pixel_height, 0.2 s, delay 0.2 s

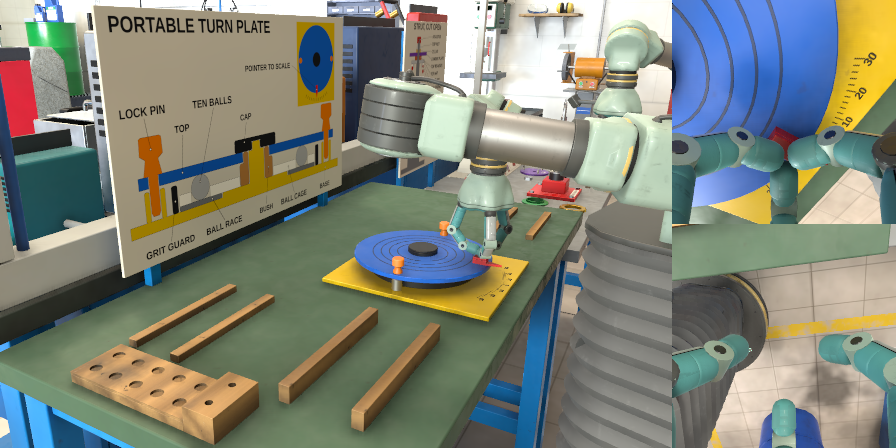R 599 255 1255, 0 100 0, 92 0 39, 54, tips 0 -35 147, 30 17 147, -30 17 147. L 254 368 951, 0 100 0, 87 0 50, 4, tips 0 12 131, 8 -4 130, -8 -5 131. Base. Camera 424, 0 31 95, 100 -1 0

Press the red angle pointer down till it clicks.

R610156170500500500501t500500500i500499500m500500500 L478220124500496500527t500515503i514491503m485491502 B500500500
